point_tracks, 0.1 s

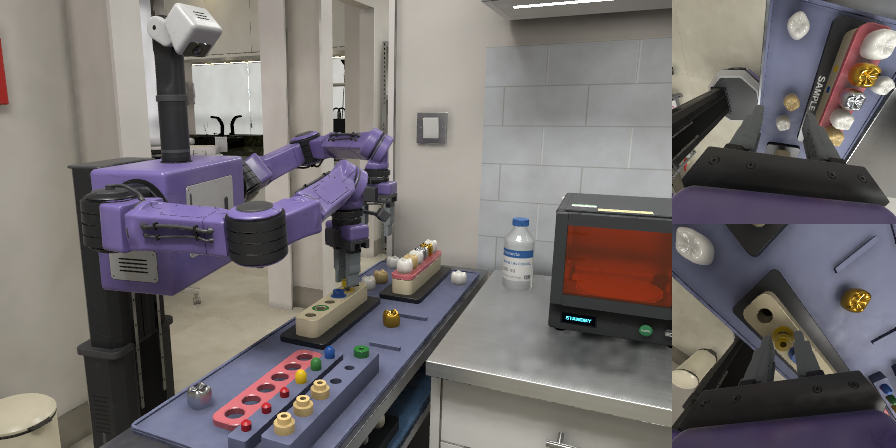R 24 117 1195, 1 98 21, 58 17 -80, 29. L 101 14 1402, 1 98 21, 89 8 -44, 55. Base. Camera 445, -1 -98 -21
0: (345.7, 222.7, 1.170)
1: (339.4, 274.3, 1.215)
2: (352.9, 279.9, 1.175)
10: (375.2, 181.5, 1.378)
11: (388.8, 229.9, 1.386)
12: (361.4, 227.3, 1.419)
base: (0.000, 0.000, 0.000)

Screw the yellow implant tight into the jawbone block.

0: (345.5, 222.7, 1.170)
1: (340.2, 274.2, 1.216)
2: (351.7, 280.1, 1.174)
